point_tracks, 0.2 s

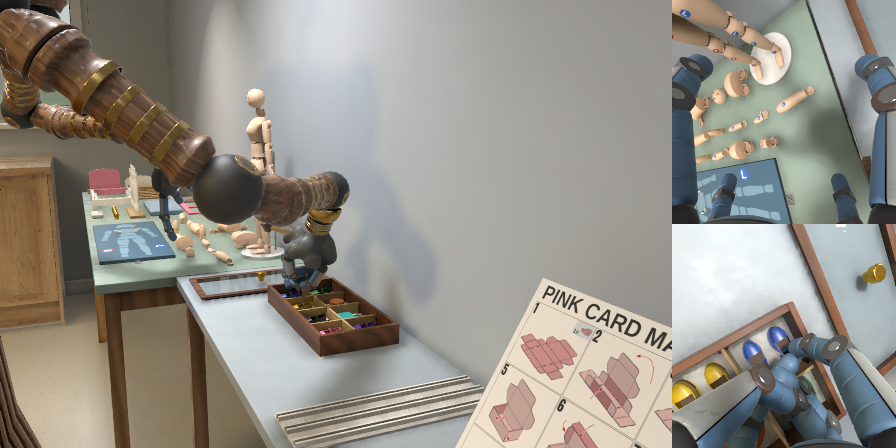R -98 153 1495, -31 80 51, 74 -14 66, 0, tips 0 36 114, 20 0 180, 1 -8 139, 10 -1 160. L -386 -46 1762, 38 66 64, 70 24 -67, 195, tips 0 110 179, 110 0 179, 0 -110 179, -110 0 179. Base. Camera 500, 0 -98 -21
0: (308.4, 247.8, 1.433)
1: (290.9, 287.8, 1.488)
2: (297.5, 286.1, 1.501)
3: (0.000, 0.036, 0.114)
4: (0.020, 0.000, 0.180)
5: (0.001, -0.008, 0.139)
6: (0.010, -0.001, 0.160)
10: (175.1, 176.5, 1.685)
11: (220.5, 215.7, 1.690)
12: (177.9, 198.4, 1.834)
13: (0.000, 0.110, 0.179)
14: (0.110, 0.000, 0.179)
15: (0.000, -0.110, 0.179)
16: (-0.110, 0.000, 0.179)
base: (0.000, 0.000, 0.000)

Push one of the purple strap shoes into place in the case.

0: (308.4, 244.2, 1.431)
1: (290.9, 284.4, 1.486)
2: (297.5, 282.7, 1.500)
3: (0.000, 0.034, 0.122)
5: (0.000, -0.016, 0.128)
6: (0.021, 0.000, 0.147)
10: (175.0, 176.5, 1.685)
11: (220.4, 215.8, 1.691)
12: (177.9, 198.4, 1.834)
